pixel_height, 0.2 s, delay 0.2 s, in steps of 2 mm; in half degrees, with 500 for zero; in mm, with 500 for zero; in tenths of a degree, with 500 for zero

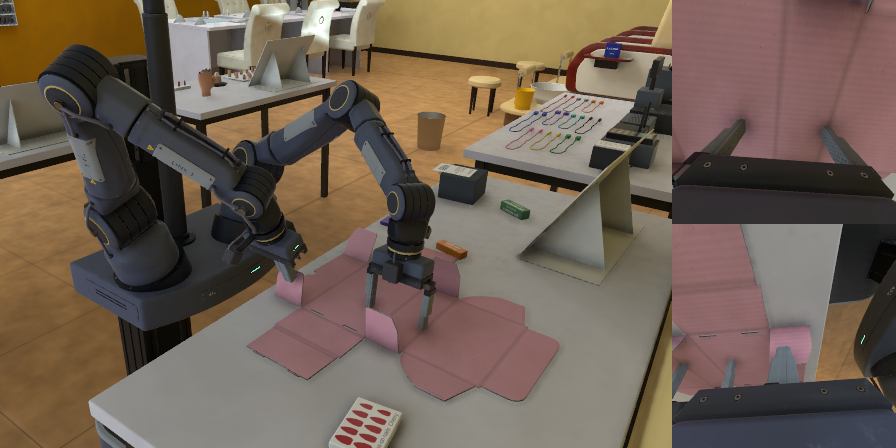R -75 558 958, 26 91 33, -79 0 61, 0. L 135 613 922, -6 99 -9, 79 -1 -61, 109. Base. Camera 1409, 1 42 91, 100 -3 0

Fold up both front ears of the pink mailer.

R302277412500500500501 L395315392499500497501 B500500500
